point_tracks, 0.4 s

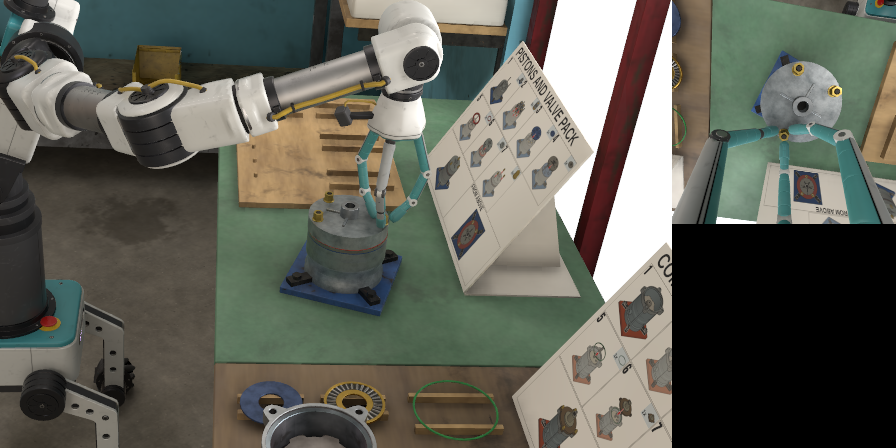R 73 -13 1507, -9 85 53, 27 -49 83, 19, tips 0 -16 199, 15 6 199, -13 8 199. Base. Camera 908, 9 -84 -53
0: (392.7, 144.4, 1.444)
1: (379.9, 220.9, 1.491)
2: (385.8, 208.6, 1.523)
3: (0.000, -0.016, 0.199)
4: (0.015, 0.006, 0.199)
5: (-0.013, 0.008, 0.199)
base: (0.000, 0.000, 0.000)

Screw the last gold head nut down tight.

0: (394.0, 125.9, 1.430)
1: (380.3, 205.2, 1.474)
2: (387.7, 190.2, 1.514)
3: (0.000, -0.022, 0.199)
4: (0.020, 0.011, 0.199)
5: (-0.019, 0.011, 0.199)
